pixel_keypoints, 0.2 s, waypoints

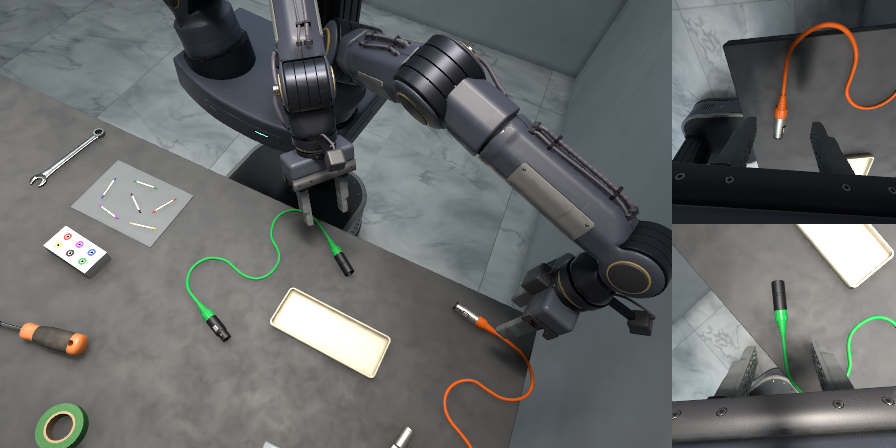R -18 -23 772, 10 78 62, -88 36 -31, 56. L 275 141 689, -30 45 84, -57 62 -54, 56. Camera 721, 8 -53 -85

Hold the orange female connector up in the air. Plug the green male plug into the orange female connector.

R480388500 L733596501
